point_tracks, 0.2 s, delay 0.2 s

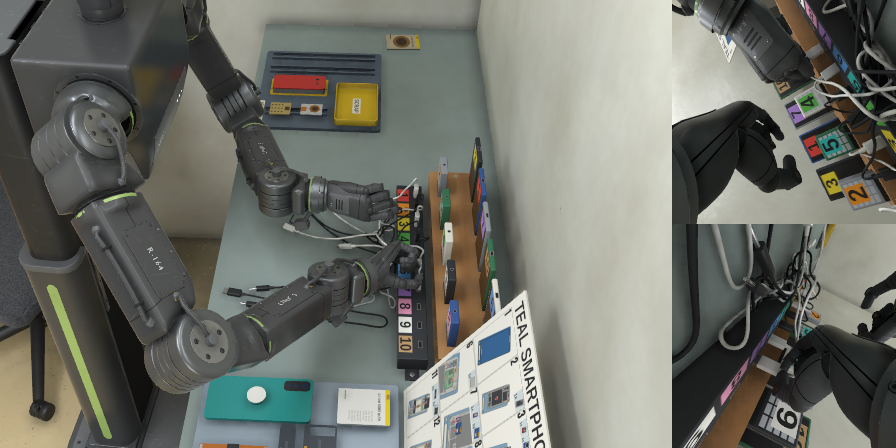R 152 89 1386, 94 27 21, 5 -71 70, 0, tips 14 33 90, 16 44 91, 5 37 58, -8 34 52, -17 33 47. L 97 -46 1415, 85 -26 46, -53 -46 71, 13, tips 14 -22 90, 14 -57 91, 5 -36 62, -8 -34 56, -18 -33 50. Base. Camera 1109, 0 -71 -71
0: (358.1, 256.4, 1.360)
1: (423.0, 279.1, 1.379)
2: (422.7, 270.3, 1.393)
3: (0.014, 0.033, 0.090)
4: (0.016, 0.044, 0.091)
5: (0.005, 0.037, 0.058)
6: (-0.008, 0.034, 0.052)
7: (-0.017, 0.033, 0.047)
10: (332.4, 214.3, 1.360)
11: (384.9, 192.8, 1.427)
12: (395.6, 201.0, 1.403)
13: (0.014, -0.022, 0.090)
14: (0.014, -0.057, 0.091)
15: (0.005, -0.036, 0.062)
16: (-0.008, -0.034, 0.056)
17: (-0.018, -0.033, 0.050)
base: (0.000, 0.000, 0.000)

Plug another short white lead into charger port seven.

0: (358.1, 262.6, 1.365)
1: (422.6, 285.3, 1.384)
2: (422.3, 276.6, 1.398)
3: (0.020, 0.059, 0.068)
4: (0.023, 0.020, 0.067)
5: (0.005, 0.037, 0.055)
6: (-0.008, 0.034, 0.049)
7: (-0.018, 0.034, 0.043)
10: (332.7, 214.5, 1.360)
11: (385.1, 193.0, 1.427)
12: (395.9, 201.2, 1.403)
13: (0.014, -0.021, 0.090)
14: (0.015, -0.058, 0.091)
15: (0.005, -0.037, 0.062)
16: (-0.009, -0.034, 0.056)
17: (-0.017, -0.033, 0.050)
